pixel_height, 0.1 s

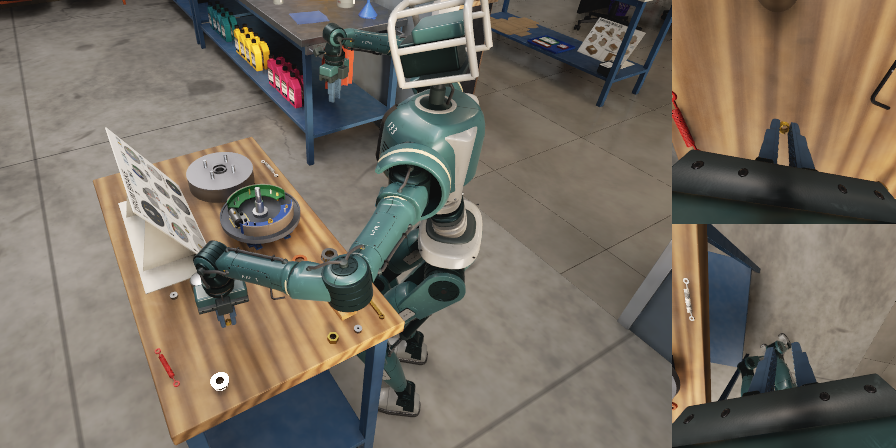R 0 743 1492, 1 100 -1, 56 1 83, 22. L -250 905 672, 0 100 1, 94 0 34, 13. Base. Camera 947, 0 67 75, 100 -1 0

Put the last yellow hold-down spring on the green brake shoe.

R333096204 L226297059500498499487 B500500500
